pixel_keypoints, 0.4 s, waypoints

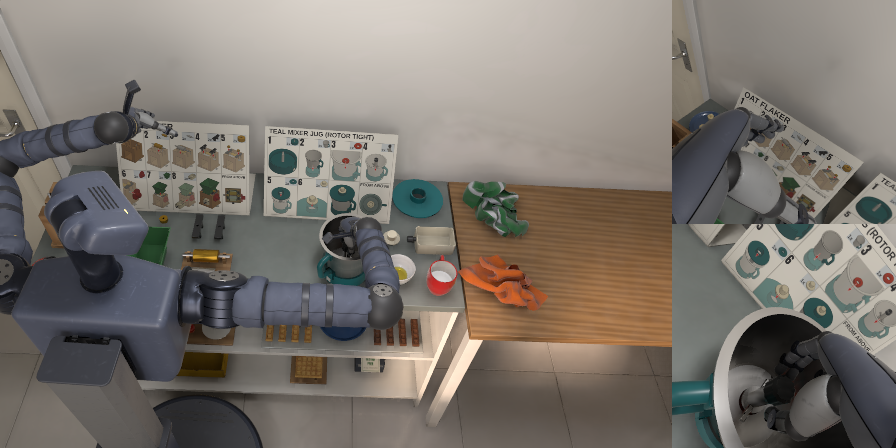R 35 63 1664, -4 63 78, -24 -76 60, 38, tips 15 20 124, 24 73 126, 7 73 125, -10 40 66, -21 39 59. L -459 -260 1477, 58 9 81, 70 46 -55, 96, tips 15 12 123, 21 -106 124, 4 -106 125, -13 -107 122, -28 -104 102. Base. Camera 1460, 5 -63 -78

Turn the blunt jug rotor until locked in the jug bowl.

R513492500512540502508522498t500505500i500492500m500493500r500501500l500500500 L285334500
